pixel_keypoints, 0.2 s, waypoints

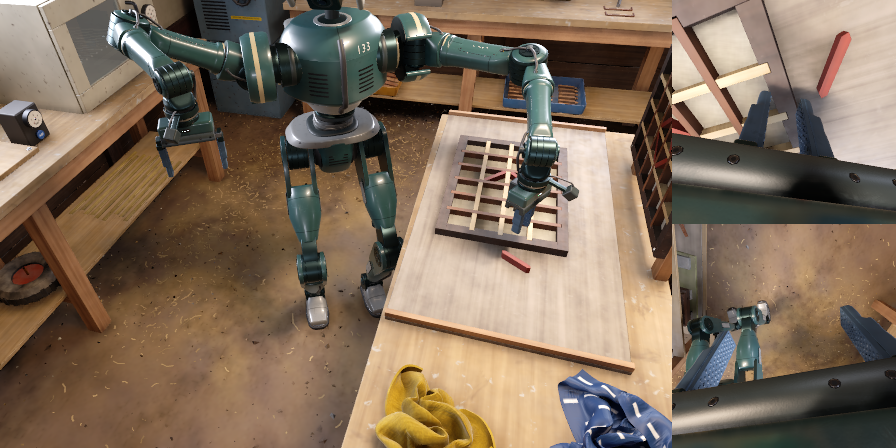R -312 -130 1138, 5 75 66, -98 17 -12, 110. L 445 1 1211, 5 74 67, -76 46 -46, 28. Base. Camera 1715, -5 -74 -67

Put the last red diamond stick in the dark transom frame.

R349343500 L692461479676527480688513480 B500500500
